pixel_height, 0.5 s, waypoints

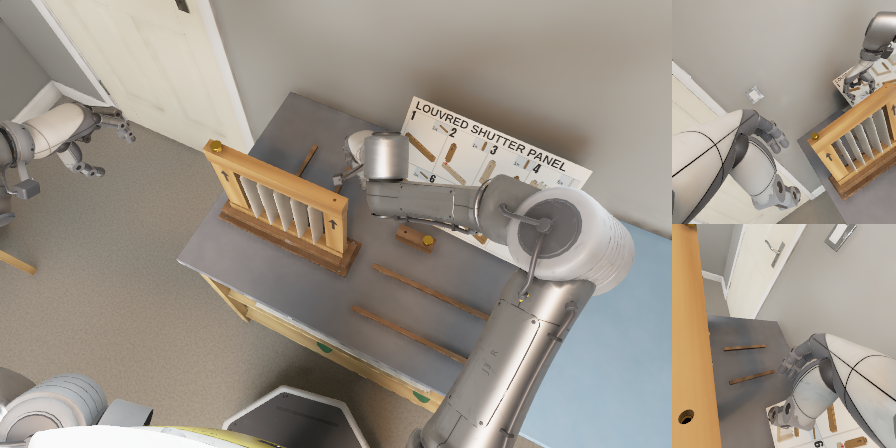R 33 854 514, 3 100 -4, -27 4 96, 50, tips 13 18 134, 25 84 136, 6 84 136, -11 43 71. L -403 655 439, 15 98 16, -50 22 -84, 60, tips 12 -13 134, 25 -89 135, 6 -89 135, -11 -44 71. Base. Camera 1100, -2 91 42, 100 2 0

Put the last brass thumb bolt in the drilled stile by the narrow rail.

R417217129503504502501t500500500i500500500r500500500 L111152445500500500501t500500500i500500500r500500499 B500500500
